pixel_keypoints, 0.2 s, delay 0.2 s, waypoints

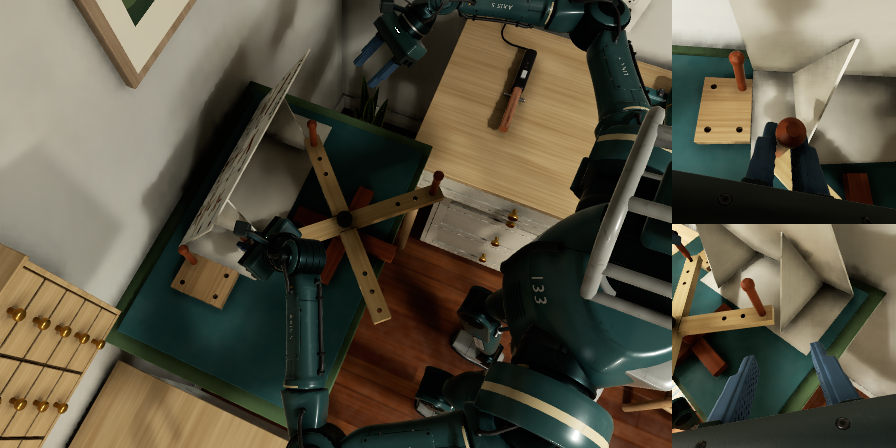R 65 -319 1095, -66 55 51, -44 -83 34, 51. L -173 34 1020, -57 -10 81, 58 -75 32, 15. Base. Camera 1117, -2 -37 -93

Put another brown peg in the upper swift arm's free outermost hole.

R571208500537290500522253500 L440536505415519502408530507 B500500500
